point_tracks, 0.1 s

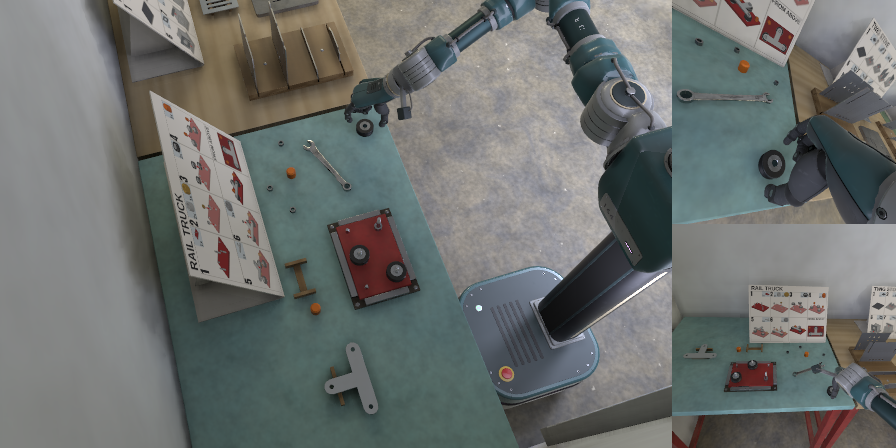R 73 -253 1447, -1 42 91, -99 -14 6, 43, tips 15 7 124, 15 86 125, 6 43 74, -10 40 66, -21 39 59. Base. Camera 1245, 0 -42 -91
0: (367.4, 89.3, 1.338)
1: (377.4, 121.5, 1.445)
2: (352.1, 118.1, 1.449)
3: (0.015, 0.007, 0.124)
4: (0.015, 0.086, 0.125)
5: (0.006, 0.043, 0.074)
6: (-0.010, 0.040, 0.066)
7: (-0.021, 0.039, 0.059)
base: (0.000, 0.000, 0.000)

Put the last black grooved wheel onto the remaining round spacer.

0: (366.4, 94.5, 1.356)
1: (375.1, 125.8, 1.463)
2: (352.6, 122.8, 1.466)
3: (0.015, 0.011, 0.124)
4: (0.015, 0.081, 0.125)
5: (0.006, 0.044, 0.074)
